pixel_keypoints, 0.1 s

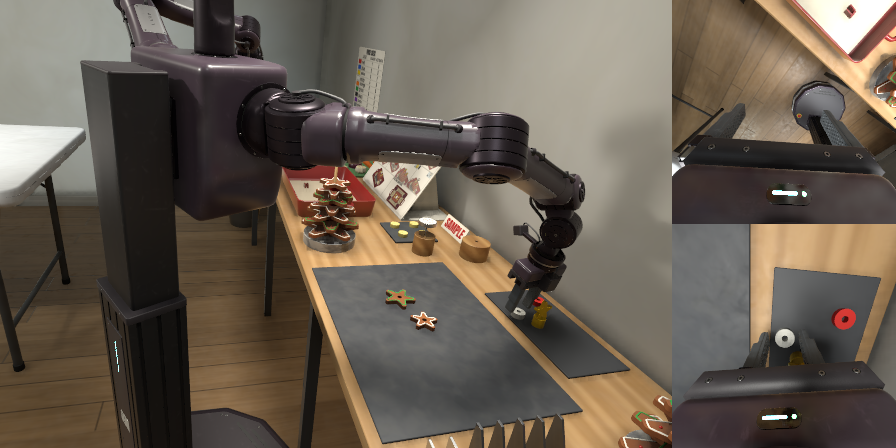R 415 181 984, -17 82 54, 90 -9 42, 42. L -280 -300 1354, -10 91 40, 72 35 -60, 110. Base. Camera 555, 10 -91 -40

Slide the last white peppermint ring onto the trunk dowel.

R704559501 L411296500 B500500500
